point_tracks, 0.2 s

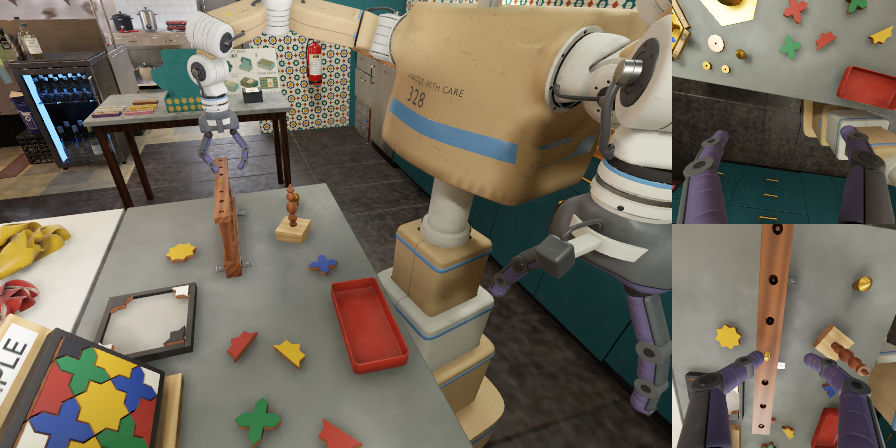R -283 -151 905, 1 83 56, 94 -20 28, 46, tips 0 -31 146, 0 31 146. L 221 107 340, 0 83 56, -47 -49 73, 126, tips 0 75 146, 0 -74 147. Base. Camera 599, 0 -83 -56
0: (217.6, 119.4, 0.838)
1: (213.5, 167.2, 0.896)
2: (239.4, 163.3, 0.915)
3: (0.000, -0.031, 0.146)
4: (0.000, 0.031, 0.146)
10: (616.1, 232.4, 0.273)
11: (499.4, 285.7, 0.393)
12: (644.4, 396.3, 0.286)
13: (0.000, 0.075, 0.146)
14: (0.000, -0.074, 0.147)
base: (0.000, 0.000, 0.000)

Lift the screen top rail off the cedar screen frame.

0: (209.7, 127.5, 0.830)
1: (205.7, 174.7, 0.890)
2: (232.1, 171.7, 0.905)
10: (616.9, 233.5, 0.272)
11: (499.8, 286.5, 0.393)
12: (645.1, 397.6, 0.286)
